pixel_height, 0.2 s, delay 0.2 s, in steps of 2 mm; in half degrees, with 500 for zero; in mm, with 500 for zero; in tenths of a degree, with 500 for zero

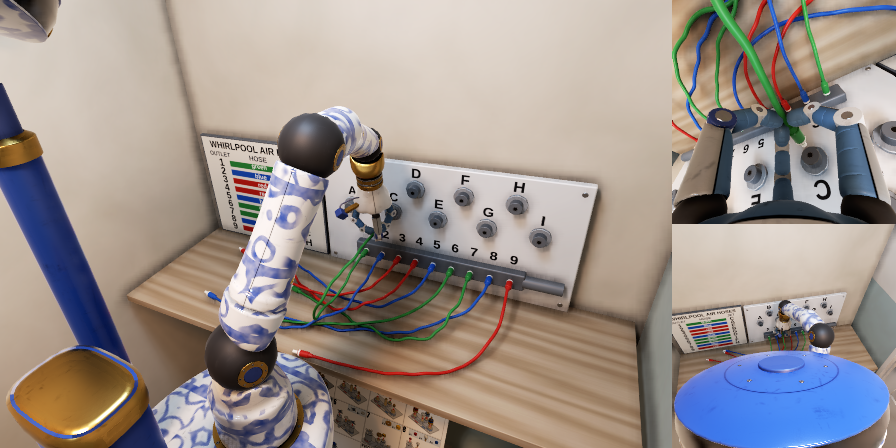R 58 580 937, 8 99 14, -9 -13 99, 5, tips 0 -10 133, 11 6 133, -9 3 134. Base. Camera 1655, -4 50 86, 100 7 0

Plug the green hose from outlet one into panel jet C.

R377234536500501499495t500505497i491496495m509497494 B500500500
